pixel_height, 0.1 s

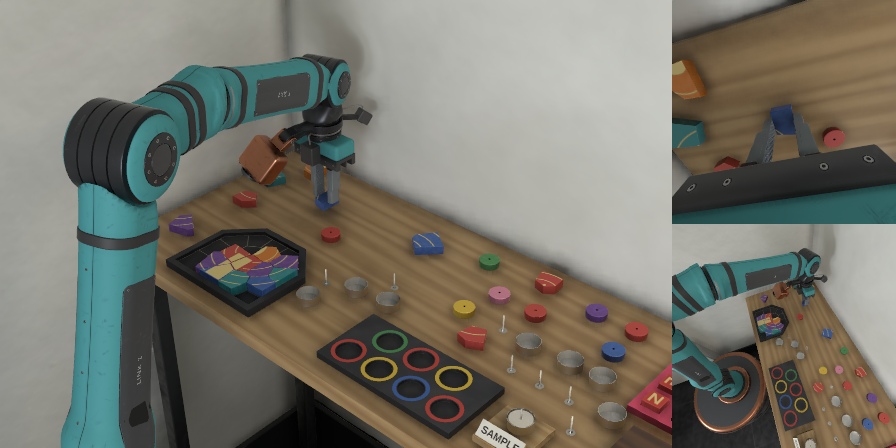R -48 951 1605, 0 100 0, 70 0 -71, 27. Camera 992, -2 54 84, 100 3 0

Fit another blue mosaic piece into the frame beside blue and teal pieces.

R319185066500513500490
